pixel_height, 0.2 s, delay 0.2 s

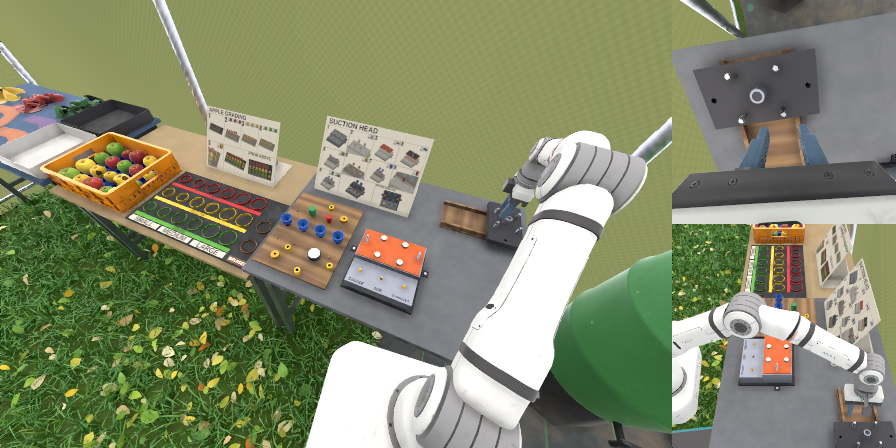R 571 608 573, -1 100 0, -46 -1 -89, 38. Base. Camera 737, 0 76 64, 100 0 0

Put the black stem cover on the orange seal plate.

R513211105500493500500 B500500500
